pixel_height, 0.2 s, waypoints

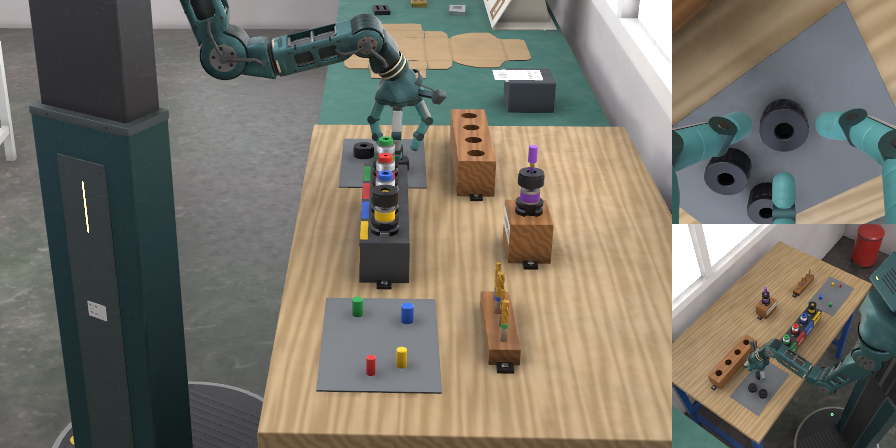R 116 799 2064, 0 100 -1, -92 0 -39, 53, tips 0 -35 152, 30 17 153, -30 17 153. Base. Camera 849, 0 42 91, 100 1 0

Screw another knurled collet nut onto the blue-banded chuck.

R398151039500500500501t500500500i500500500m500500500 B500500500
